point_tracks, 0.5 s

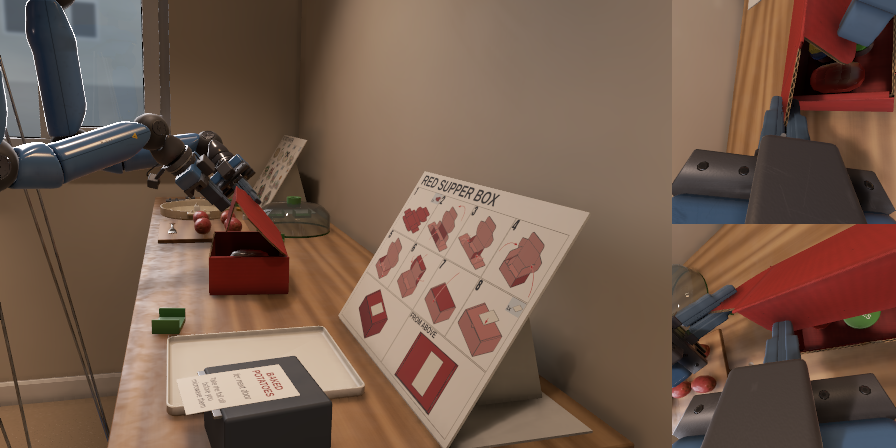R -256 -46 1275, 57 65 51, 12 54 -83, 0. L -200 -55 1360, 59 67 -46, -74 67 2, 6. Base. Camera 359, 4 -98 -19
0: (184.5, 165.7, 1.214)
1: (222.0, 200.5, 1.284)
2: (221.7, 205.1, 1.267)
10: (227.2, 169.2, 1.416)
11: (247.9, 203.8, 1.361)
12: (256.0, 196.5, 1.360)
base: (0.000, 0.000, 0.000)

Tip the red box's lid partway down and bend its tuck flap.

0: (154.8, 171.2, 1.139)
1: (192.2, 202.0, 1.235)
2: (198.3, 212.7, 1.190)
10: (229.3, 167.2, 1.416)
11: (249.7, 201.6, 1.360)
12: (256.1, 196.2, 1.360)
